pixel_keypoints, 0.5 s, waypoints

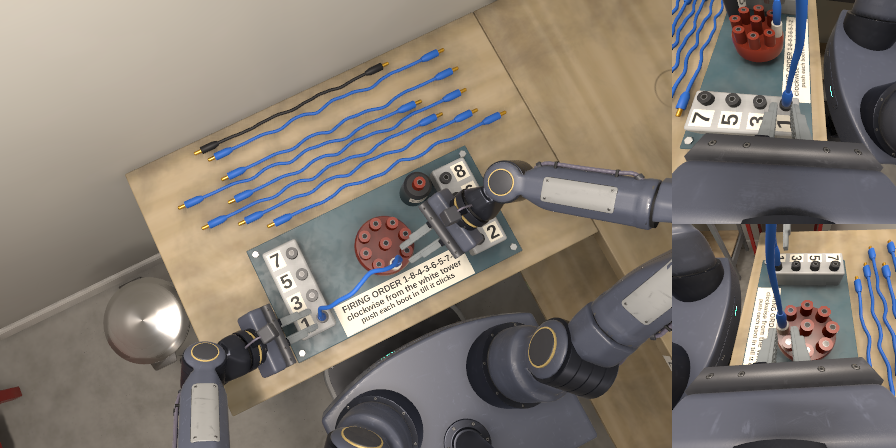R 139 48 1033, -63 52 57, -56 -82 13, 19. L -53 179 1033, 69 -22 69, 43 89 -15, 19. Base. Camera 1138, 0 -16 -99

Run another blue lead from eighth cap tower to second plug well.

R640402479612457517601432517 L407608483443610513434581513 B500500500
